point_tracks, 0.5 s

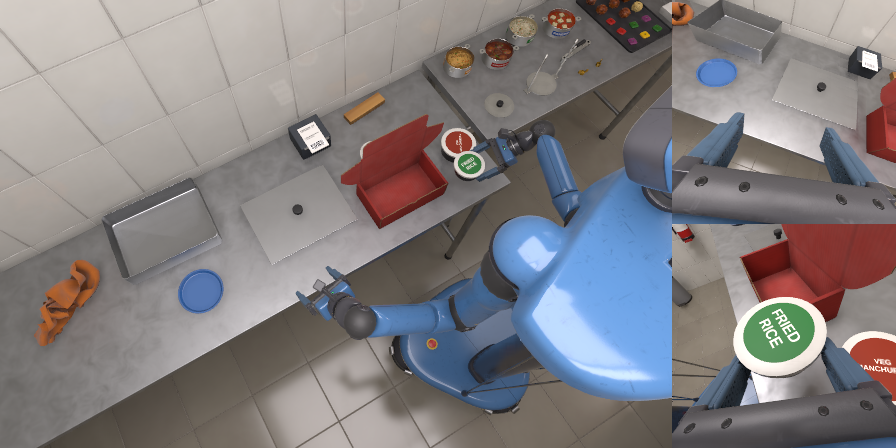R 466 -194 1554, -77 40 49, -22 -90 38, 86. L -54 162 1252, -49 -28 83, 76 -61 24, 94. Base. Camera 1496, -2 -39 -92
0: (509.2, 147.3, 1.495)
1: (480.2, 178.4, 1.534)
2: (469.5, 151.4, 1.574)
10: (336.9, 302.1, 1.152)
11: (331.1, 269.8, 1.265)
12: (298.5, 297.0, 1.238)
base: (0.000, 0.000, 0.000)

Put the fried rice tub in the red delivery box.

0: (476.6, 146.2, 1.463)
1: (450.5, 179.7, 1.498)
2: (437.3, 153.9, 1.536)
10: (336.8, 302.2, 1.152)
11: (331.1, 269.9, 1.265)
12: (298.5, 297.0, 1.238)
